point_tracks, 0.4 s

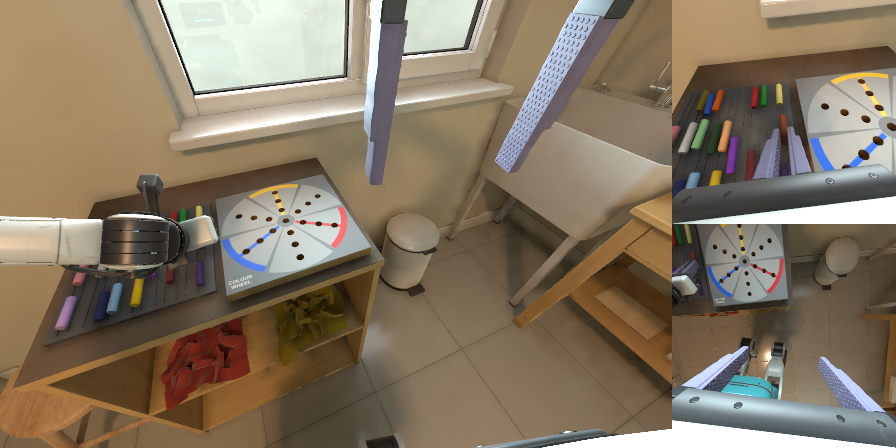R 105 -60 238, 0 70 71, 99 -10 10, 128. L -305 36 545, -26 6 96, 91 -31 26, 13. Base. Camera 451, 0 -70 -71
0: (505.0, -10.4, 0.153)
1: (369.3, 167.2, 0.230)
2: (514.3, 155.1, 0.246)
10: (177.4, 239.9, 0.429)
11: (204.9, 237.0, 0.550)
12: (188.8, 242.0, 0.541)
base: (0.000, 0.000, 0.000)

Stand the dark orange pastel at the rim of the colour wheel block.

0: (505.2, -10.4, 0.153)
1: (369.4, 167.2, 0.230)
2: (514.4, 155.1, 0.246)
10: (202.2, 184.2, 0.427)
11: (229.5, 202.2, 0.546)
12: (220.0, 212.3, 0.538)
